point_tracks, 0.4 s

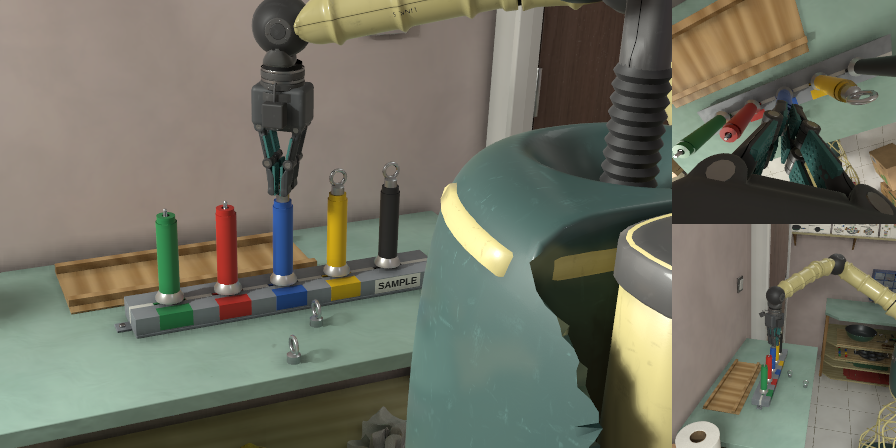R -80 -66 1486, -2 92 38, 97 12 -23, 5. Base. Camera 709, 2 -92 -38
0: (281.8, 101.0, 1.440)
1: (273.7, 178.1, 1.489)
2: (289.8, 179.9, 1.483)
base: (0.000, 0.000, 0.000)

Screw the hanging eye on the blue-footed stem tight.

0: (281.7, 101.4, 1.439)
1: (278.0, 177.5, 1.493)
2: (285.4, 181.3, 1.478)
